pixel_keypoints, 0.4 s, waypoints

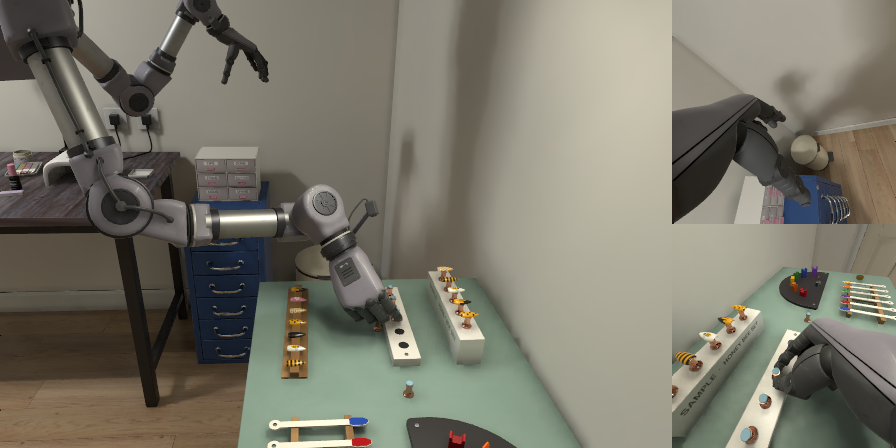R 98 155 858, 52 68 52, 15 53 -84, 1, tips 14 34 125, 21 55 126, 5 44 68, -12 41 61, -27 39 55. L -253 -405 1375, -2 91 42, -87 19 -46, 96, tips 15 12 123, 26 -105 124, 5 -106 125, -16 -106 122, -40 -102 103. Base. Camera 1331, 2 -91 -42

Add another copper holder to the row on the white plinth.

R521567500553622506557642494t501492500i501509499m500500504r500499504l500499503 L406214500 B500500500
